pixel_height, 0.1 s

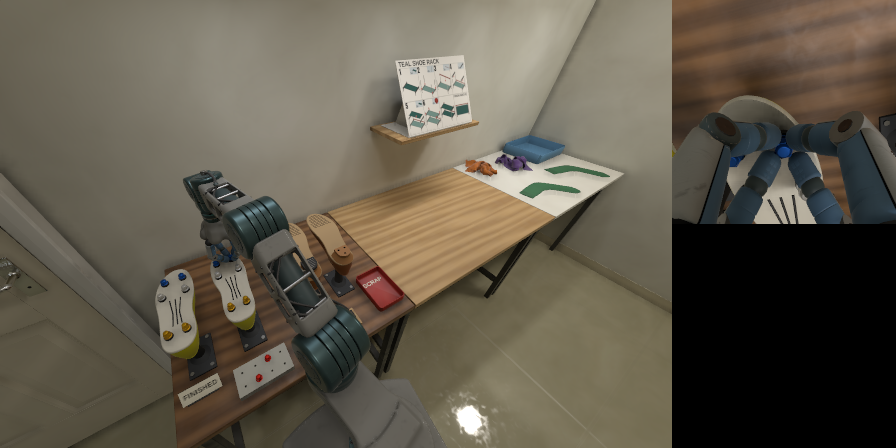R -352 594 558, 0 100 0, 88 0 -47, 16, tips 0 -17 157, 16 0 155, 0 19 156, -17 0 156. Base. Camera 794, 0 64 77, 100 0 0

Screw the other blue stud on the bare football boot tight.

R229254200500500500499t500499500i500500500m500500500r499500500 B500500500
